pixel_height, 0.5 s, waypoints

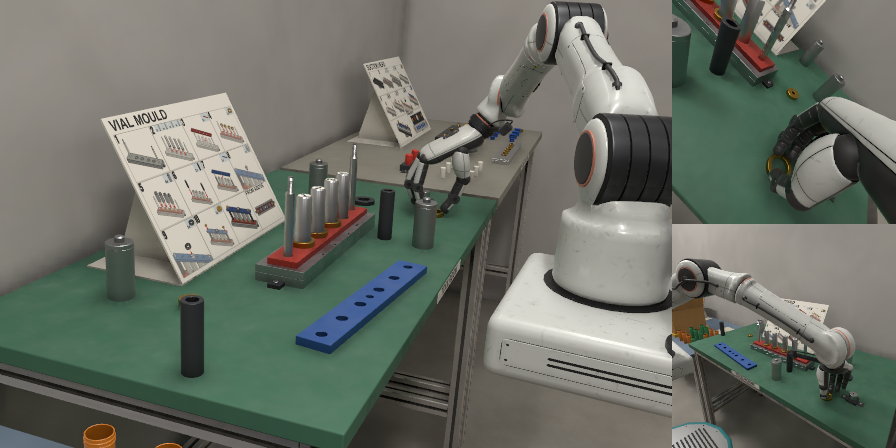R 261 454 1639, 0 100 0, -100 0 9, 24, tips 24 51 173, 35 93 176, 7 99 176, -17 111 173, -39 114 155. Base. Camera 480, 2 30 95, 100 -5 0

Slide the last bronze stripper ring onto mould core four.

R437201036500499500485t501518492i499492498m500490497r500500500l500500500 B500500500
